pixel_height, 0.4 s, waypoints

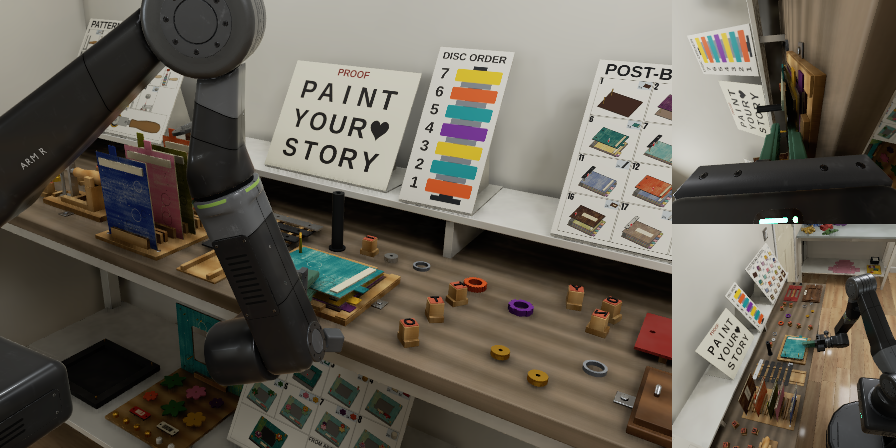R -29 426 827, 32 7 94, -3 100 -6, 11. Base. Camera 462, 1 37 93, 100 -2 0

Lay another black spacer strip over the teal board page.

R308283036500500500497 B500500500
